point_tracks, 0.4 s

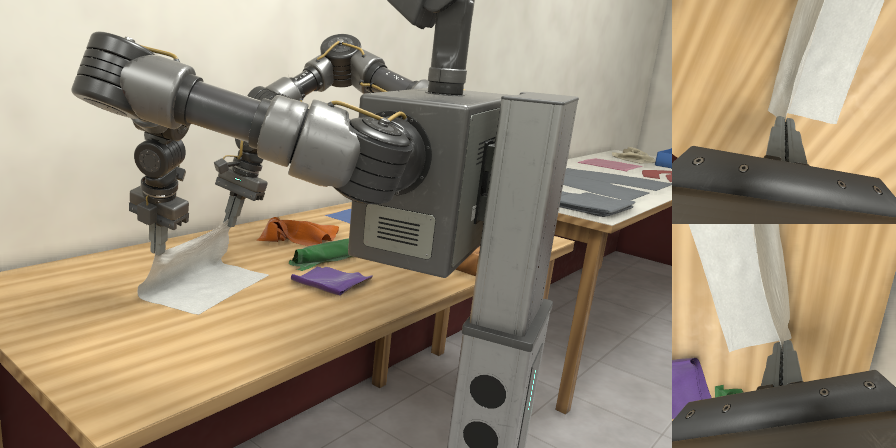R -254 -7 1477, -32 93 20, -88 -37 30, 2. L -362 48 1254, -16 86 49, 88 35 -31, 2. Base. Camera 1346, 7 -96 -28
0: (243.6, 172.8, 1.453)
1: (232.8, 221.7, 1.474)
2: (225.3, 218.3, 1.480)
10: (158.3, 194.6, 1.195)
11: (161.3, 248.3, 1.251)
12: (152.9, 244.5, 1.258)
base: (0.000, 0.000, 0.000)

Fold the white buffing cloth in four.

0: (254.5, 181.3, 1.445)
1: (239.8, 228.7, 1.470)
2: (232.9, 224.9, 1.475)
10: (173.6, 204.3, 1.189)
11: (170.7, 256.5, 1.246)
12: (162.8, 252.1, 1.252)
